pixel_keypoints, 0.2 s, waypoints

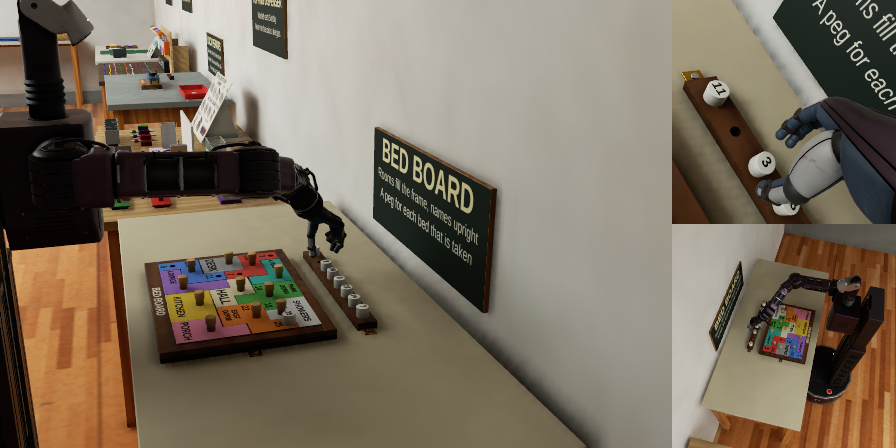R -26 58 1651, -1 95 32, 78 -19 60, 45, tips 13 11 105, 20 68 106, 5 68 105, -9 34 56, -18 33 50. Base. Camera 641, 0 -95 -32

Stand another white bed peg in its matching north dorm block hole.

R488467502477548504497539501t500505500i500495500m500495500r500500499l500500500 B500500500
